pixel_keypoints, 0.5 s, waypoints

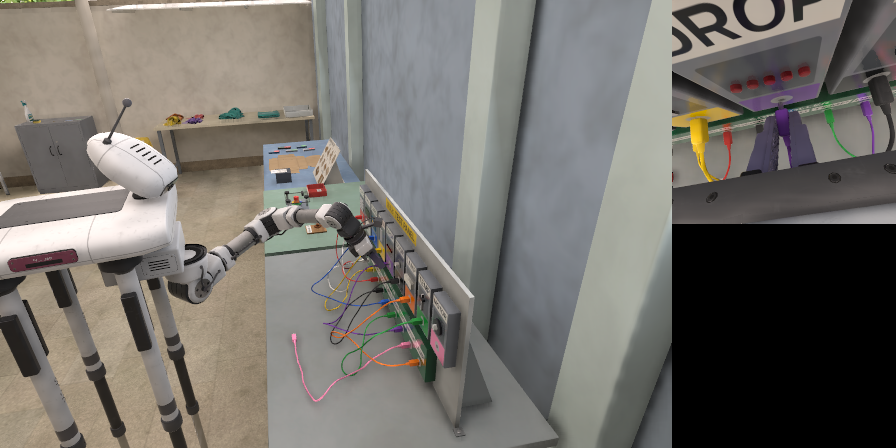R 142 125 1305, 61 67 41, 16 41 -90, 13. Base. Camera 879, -4 -91 -42

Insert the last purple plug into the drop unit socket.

R528519502549553498550557507 B500500500
